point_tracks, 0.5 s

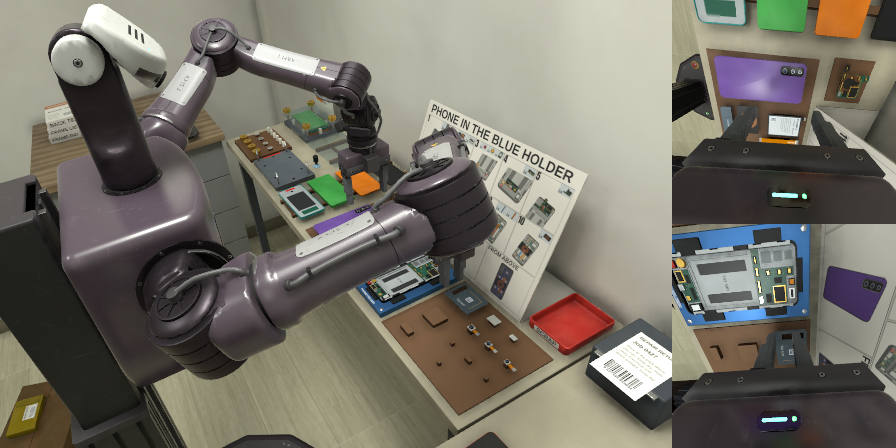R 229 105 964, 11 80 59, 88 -35 31, 23. L 74 -75 1162, 11 81 58, 88 -35 31, 81. Base. Camera 723, -11 -80 -58
0: (452.3, 227.7, 0.893)
1: (441.7, 279.9, 0.957)
2: (459.2, 271.6, 0.970)
10: (362.1, 146.5, 1.092)
11: (384.0, 184.7, 1.177)
12: (347.5, 198.4, 1.146)
base: (0.000, 0.000, 0.000)

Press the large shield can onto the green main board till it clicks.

0: (494.8, 255.7, 0.829)
1: (480.4, 309.8, 0.893)
2: (498.6, 300.4, 0.906)
10: (362.3, 146.7, 1.091)
11: (384.1, 184.9, 1.177)
12: (347.6, 198.6, 1.145)
